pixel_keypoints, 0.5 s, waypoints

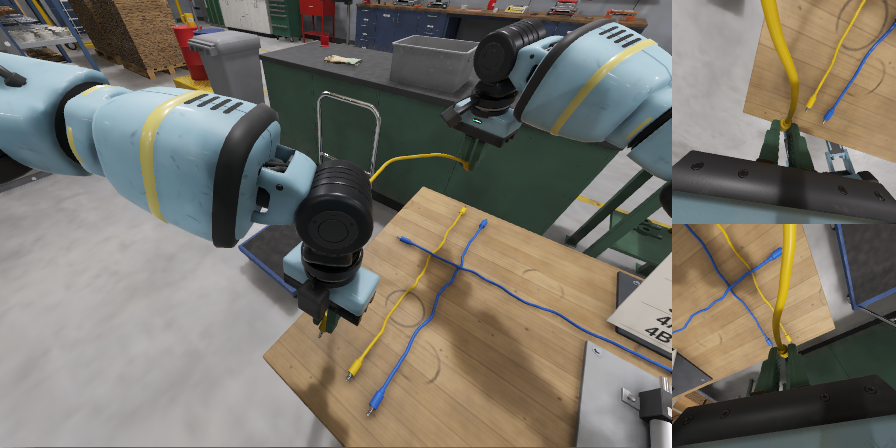R 294 -137 536, 14 61 78, -58 -59 57, 12. L -16 143 366, -8 77 63, 85 38 -36, 12. Base. Head 0 46. Camera 493, 0 -69 -72

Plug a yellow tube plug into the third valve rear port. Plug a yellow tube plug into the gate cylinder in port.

R678305416652402425644396414 L505566420510638476498628464 B500500500
